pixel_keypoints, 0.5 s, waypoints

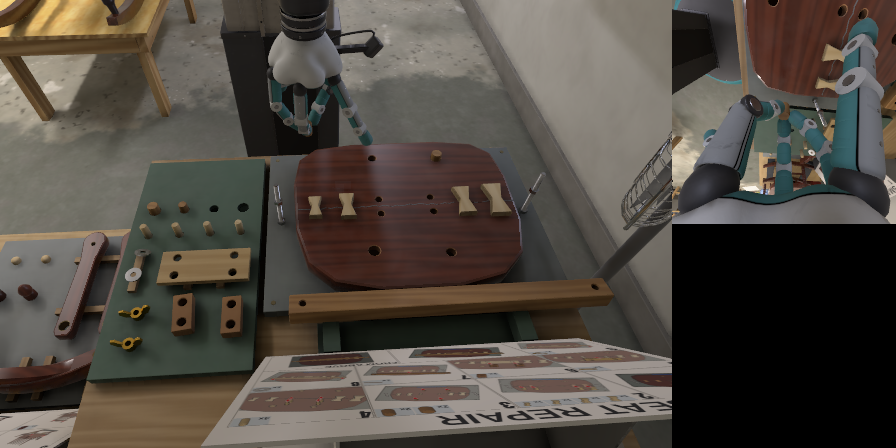R -46 -165 672, -2 62 79, -68 56 -46, 10, tips 0 -12 146, 97 -31 142, 8 11 146, -8 11 146, -98 -32 141. Base. Camera 1435, 1 -61 -79

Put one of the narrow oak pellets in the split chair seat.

R538247570535340557528348565t500511494i502499498m494491494r506492495l499499499 B500500500
